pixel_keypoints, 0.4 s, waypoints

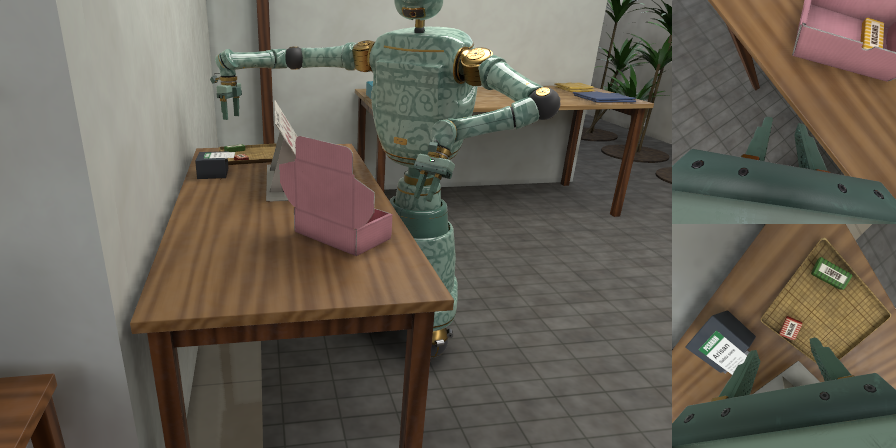R -425 -441 2144, -1 92 39, 39 -35 85, 70. L 267 -86 1615, -35 94 -3, -75 -26 60, 32. Base. Camera 641, 1 -92 -40

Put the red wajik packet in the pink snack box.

R399319512392365517410360507 L599402500 B500500500
